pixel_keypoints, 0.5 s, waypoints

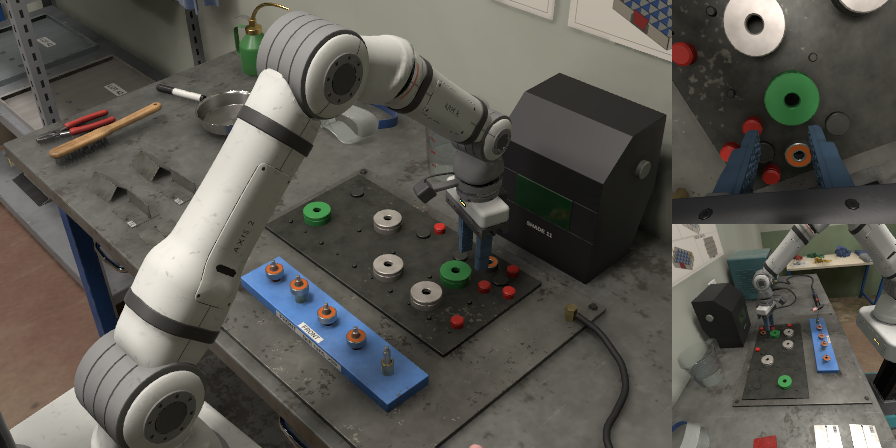R 218 46 1317, 5 79 61, -38 -55 75, 40. Base. Camera 1823, -5 -79 -61

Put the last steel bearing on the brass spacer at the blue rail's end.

R656437517661544516643512516 B500500500
